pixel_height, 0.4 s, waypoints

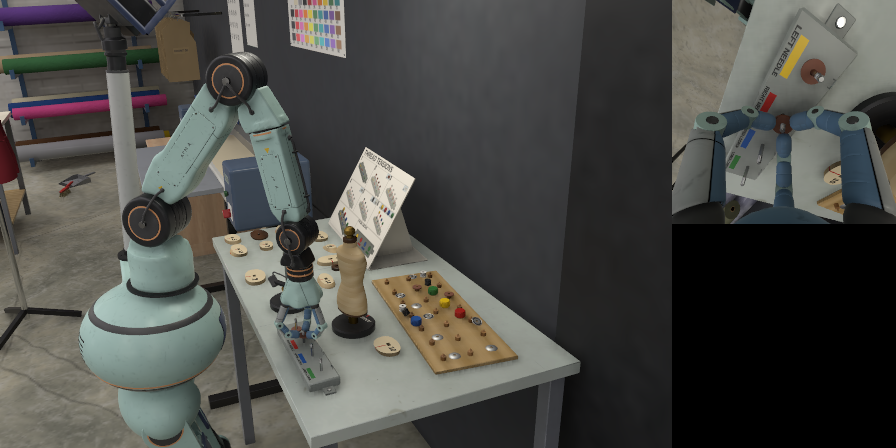R -107 741 1244, 0 100 0, 94 0 35, 18, tips 0 -19 133, 15 7 133, -14 8 132. Base. Camera 782, -2 35 94, 100 5 0

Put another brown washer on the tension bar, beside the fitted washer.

R304336035500499500485t500505497i494494494m507497496 B500500500
